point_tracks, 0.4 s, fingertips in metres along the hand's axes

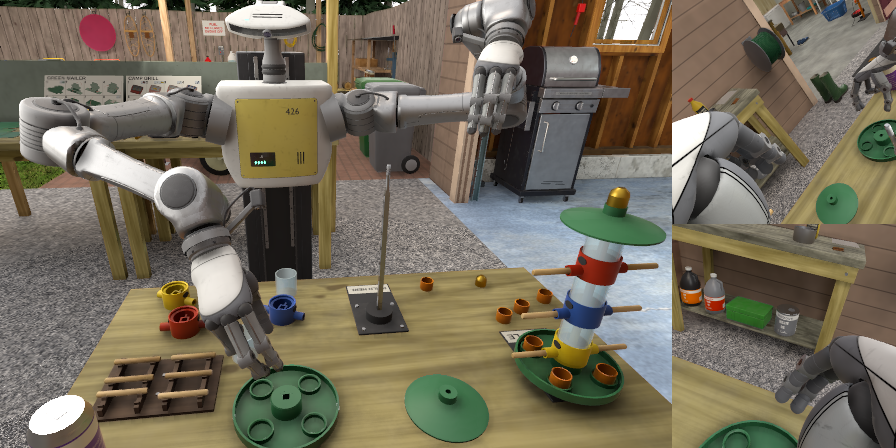R -94 165 562, 40 81 43, 15 40 -90, 66, tips 12 10 134, 26 92 136, 6 92 135, -11 43 71. L 246 -169 697, -9 96 28, 33 -23 91, 104, tips 9 10 133, 25 -112 135, 7 -113 135, -11 -113 131. Base. Camera 513, 1 -91 -41
0: (222.2, 277.0, 0.510)
1: (267.5, 322.5, 0.600)
2: (267.4, 364.0, 0.523)
3 thumb: (0.012, 0.010, 0.134)
4 index: (0.026, 0.092, 0.136)
5 middle: (0.006, 0.092, 0.135)
6 ring: (-0.011, 0.043, 0.071)
10: (491.4, 50.1, 0.663)
11: (477.9, 124.6, 0.753)
12: (477.2, 125.4, 0.640)
13 thumb: (0.009, 0.010, 0.133)
14 index: (0.025, -0.112, 0.135)
15 middle: (0.007, -0.113, 0.135)
16 ring: (-0.011, -0.113, 0.131)
base: (0.000, 0.000, 0.000)

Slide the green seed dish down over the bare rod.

0: (222.0, 310.7, 0.531)
1: (265.9, 351.2, 0.618)
2: (265.6, 391.8, 0.546)
3 thumb: (0.012, 0.012, 0.134)
4 index: (0.026, 0.090, 0.136)
5 middle: (0.007, 0.090, 0.135)
6 ring: (-0.010, 0.043, 0.071)
10: (526.6, 51.6, 0.712)
11: (515.9, 124.1, 0.790)
12: (501.7, 117.5, 0.689)
